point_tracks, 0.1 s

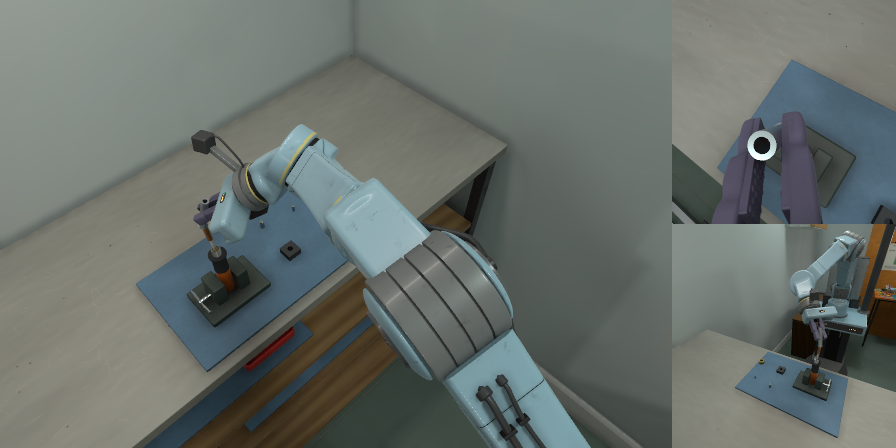R -200 -22 782, -81 31 50, 10 -77 63, 11. Base. Camera 825, -2 -63 -78
0: (262.2, 180.9, 0.722)
1: (202.0, 216.3, 0.772)
2: (207.3, 201.0, 0.792)
base: (0.000, 0.000, 0.000)

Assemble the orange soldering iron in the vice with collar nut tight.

0: (263.6, 188.6, 0.733)
1: (205.3, 220.4, 0.787)
2: (208.6, 210.4, 0.800)
